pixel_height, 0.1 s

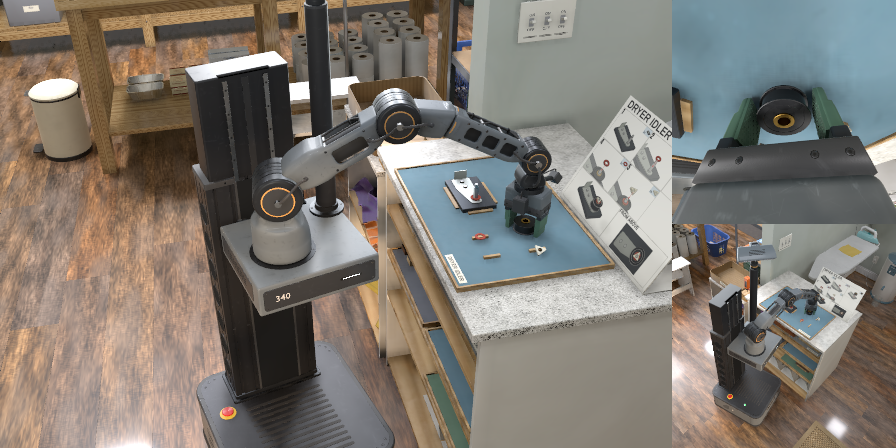R 415 1053 1564, 0 100 -1, 77 -1 -64, 64. Base. Camera 1076, -2 55 83, 100 4 0

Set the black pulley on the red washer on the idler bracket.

R524224022500500500464 B500500500
